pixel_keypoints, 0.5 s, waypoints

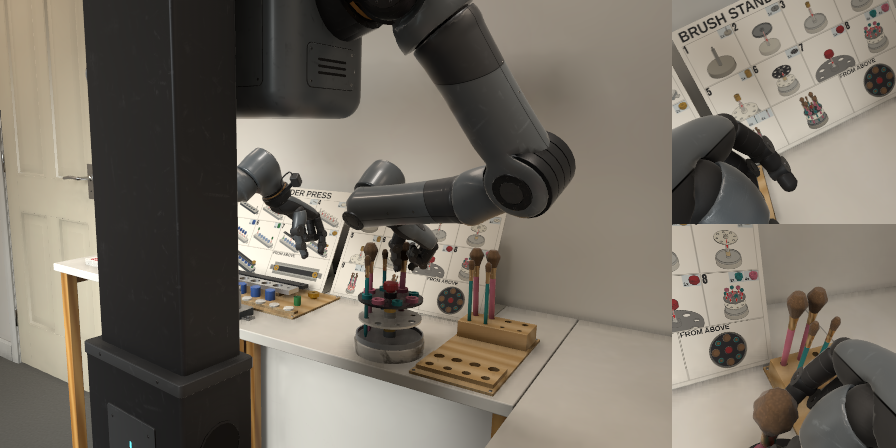R 146 86 1166, -18 82 54, 97 8 21, 7, tips 16 29 124, 25 62 125, 6 45 64, -13 42 57. L -56 59 1275, 19 98 1, -54 11 -84, 20, tips 17 -21 123, 26 -71 124, 6 -44 75, -13 -40 67. Base. Camera 1250, 1 -99 -17

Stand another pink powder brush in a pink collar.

R634494470605569462618568470t501496500i501504500m500499510r500498509 L464460500t500501500i500501500m500500499r500500500 B500500500
